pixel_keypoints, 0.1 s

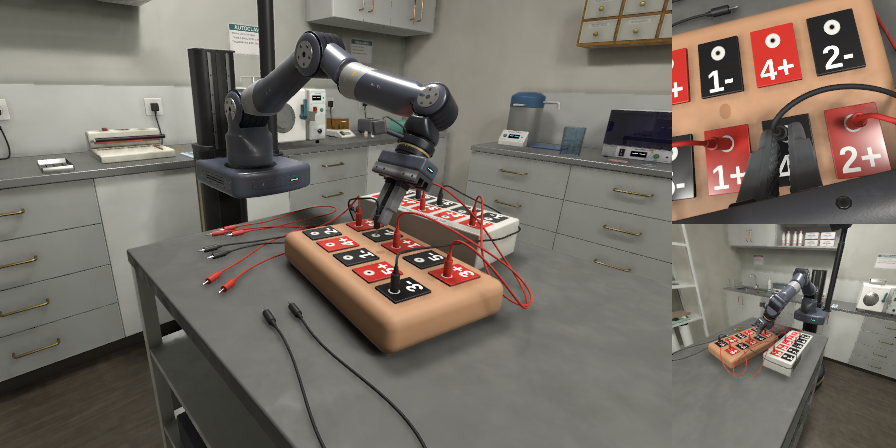R 82 -13 697, -44 90 0, -57 -28 77, 11. Base. Camera 1170, 2 -94 -34

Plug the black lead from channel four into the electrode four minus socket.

R572406503547494509539490498 B500500500
